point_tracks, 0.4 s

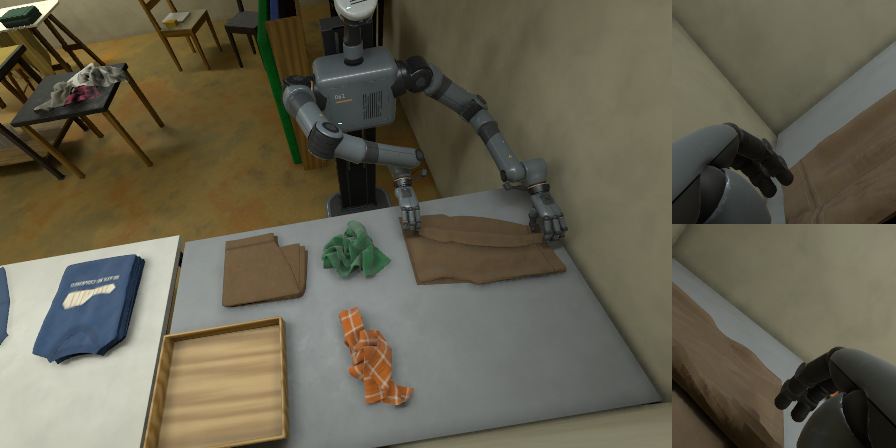R 279 -2 1126, 12 87 47, 2 48 -88, 56, tips 17 10 123, 27 83 125, 6 83 125, -16 83 121. L 702 32 1048, 18 86 47, -10 -46 88, 56, tips 17 -10 124, 27 -83 125, 6 -83 124, -16 -83 121. Base. Camera 999, -10 -56 -82
0: (410.7, 192.6, 1.069)
1: (408.4, 217.8, 1.159)
2: (413.3, 227.6, 1.093)
3: (0.017, 0.010, 0.123)
4: (0.027, 0.083, 0.125)
5: (0.006, 0.083, 0.125)
6: (-0.016, 0.083, 0.121)
10: (544.9, 200.8, 0.991)
11: (532.3, 226.9, 1.081)
12: (547.7, 237.8, 1.014)
13: (0.017, -0.010, 0.124)
14: (0.027, -0.083, 0.125)
15: (0.006, -0.083, 0.124)
16: (-0.016, -0.083, 0.121)
base: (0.000, 0.000, 0.000)

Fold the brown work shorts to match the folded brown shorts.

0: (410.8, 192.5, 1.067)
1: (408.3, 217.0, 1.160)
2: (413.2, 227.4, 1.094)
10: (545.5, 200.6, 0.989)
11: (532.3, 226.0, 1.082)
12: (547.5, 237.5, 1.016)
